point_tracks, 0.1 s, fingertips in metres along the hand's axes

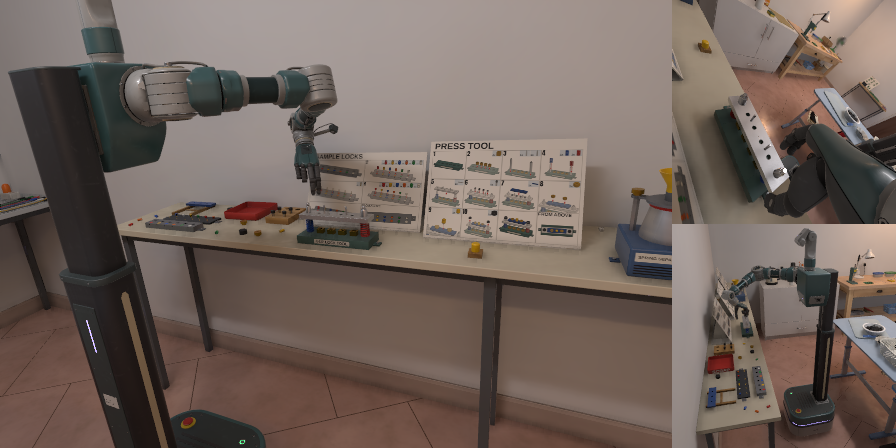R -68 -116 1306, 8 95 32, 13 30 -94, 65, tips 15 7 124, 24 87 126, 6 87 126, -10 40 66, -22 39 59. Base. Camera 457, -8 -95 -31
0: (309.9, 148.9, 1.268)
1: (312.8, 183.7, 1.346)
2: (314.8, 189.6, 1.266)
3 thumb: (0.015, 0.007, 0.124)
4 index: (0.024, 0.087, 0.126)
5 middle: (0.006, 0.087, 0.126)
6 ring: (-0.010, 0.040, 0.066)
7 little: (-0.022, 0.039, 0.059)
base: (0.000, 0.000, 0.000)

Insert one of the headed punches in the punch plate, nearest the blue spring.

0: (304.0, 148.5, 1.289)
1: (305.8, 183.8, 1.355)
2: (310.5, 187.5, 1.297)
3 thumb: (0.015, 0.019, 0.124)
4 index: (0.024, 0.076, 0.126)
5 middle: (0.006, 0.075, 0.126)
7 little: (-0.021, 0.039, 0.059)
